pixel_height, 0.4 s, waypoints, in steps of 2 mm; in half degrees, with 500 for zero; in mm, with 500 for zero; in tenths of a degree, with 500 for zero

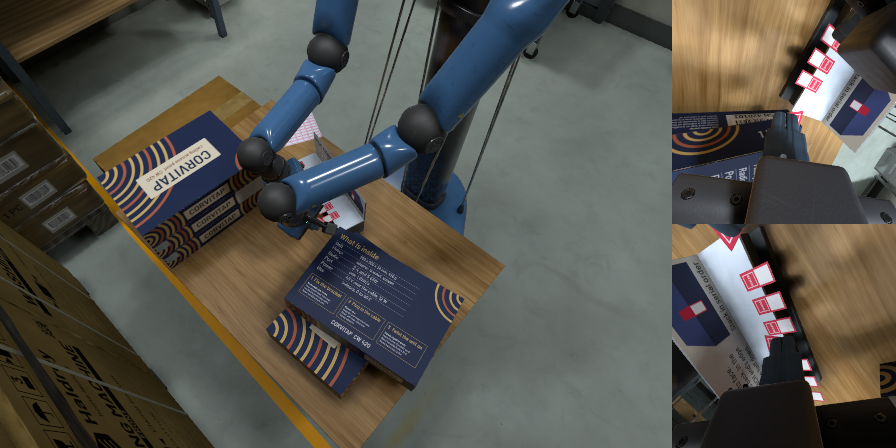R -92 911 624, 40 90 18, -86 44 -27, 0. L -62 883 514, 26 91 32, 58 -41 70, 0. Base. Camera 1694, -1 86 50, 100 1 0

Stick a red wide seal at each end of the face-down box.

R301208403501534512500 L328254421490444504500 B500500500
